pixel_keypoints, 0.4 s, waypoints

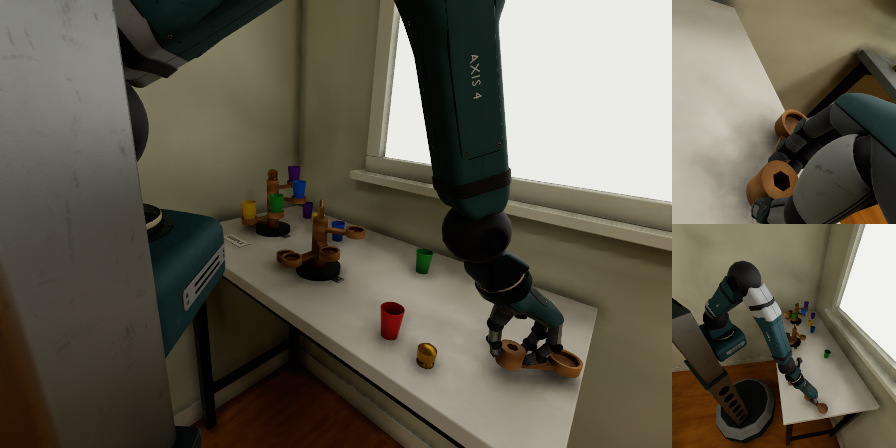R 269 193 483, -5 89 46, 100 7 -2, 28, tips 15 24 124, 22 66 125, 4 67 125. Base. Camera 367, 6 -94 -33

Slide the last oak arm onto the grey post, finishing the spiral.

R652507574621603562641603570t502520494i499486496m500492497 B500500500
